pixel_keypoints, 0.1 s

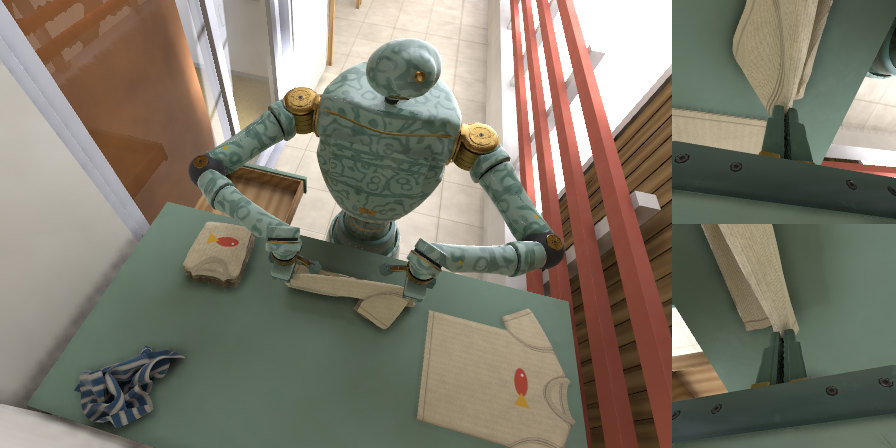R -130 139 1009, -3 50 86, -26 83 -49, 3. L 198 177 965, -2 49 87, 26 -84 48, 3. Base. Camera 1811, 5 -57 -82

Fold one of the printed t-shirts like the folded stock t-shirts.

R450540499456561499454569503 L583562497574582497573590502 B500500500
